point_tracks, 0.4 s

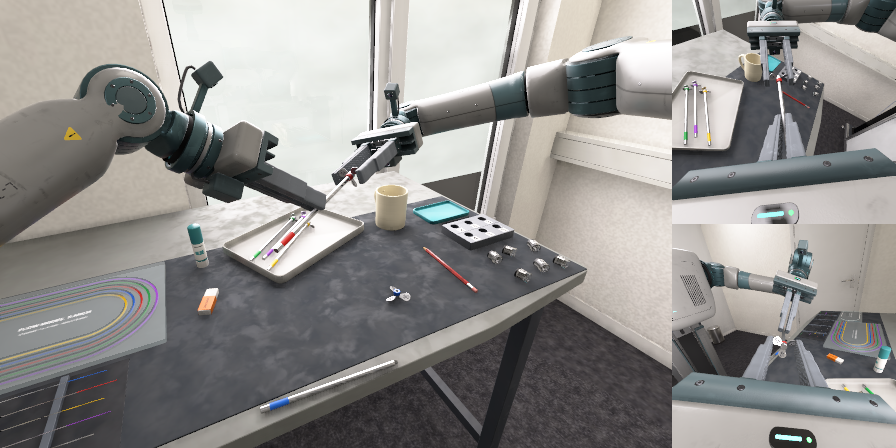R 25 -82 571, -53 55 -65, -78 -1 63, 40. L -33 -34 499, 68 29 67, 72 -12 -68, 7. Camera 409, -3 -89 -46
0: (380.8, 146.0, 0.649)
1: (364.5, 173.0, 0.552)
2: (336.1, 175.9, 0.590)
10: (242.8, 168.0, 0.419)
11: (319.0, 198.6, 0.490)
12: (306.8, 201.6, 0.509)

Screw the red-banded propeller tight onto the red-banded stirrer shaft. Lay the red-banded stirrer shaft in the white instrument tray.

0: (380.6, 145.8, 0.648)
1: (351.3, 160.4, 0.552)
2: (348.5, 186.9, 0.588)
10: (242.8, 167.7, 0.420)
11: (317.6, 198.9, 0.493)
12: (308.6, 201.1, 0.506)
